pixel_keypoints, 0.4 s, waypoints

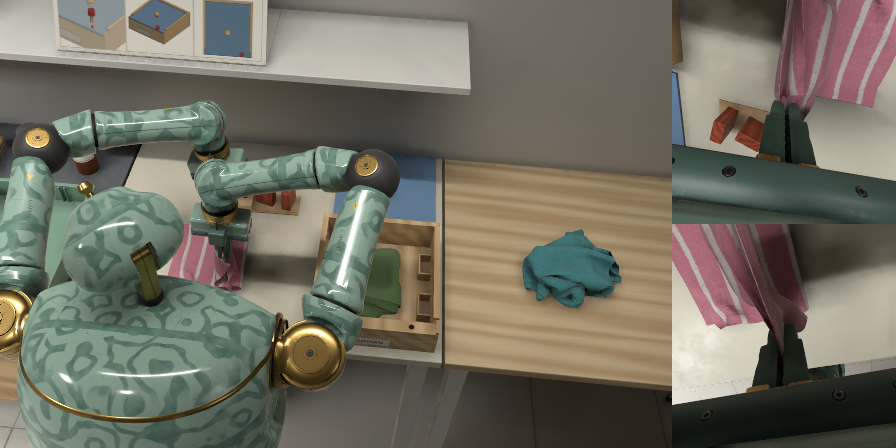R -229 57 1379, -7 63 77, 99 13 -2, 2. L -227 -60 1442, 13 65 75, -98 0 18, 2. Base. Camera 1213, 2 -64 -77

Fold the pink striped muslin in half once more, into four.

R409486493402540493410542494 L401397494410457495418457496 B500500500
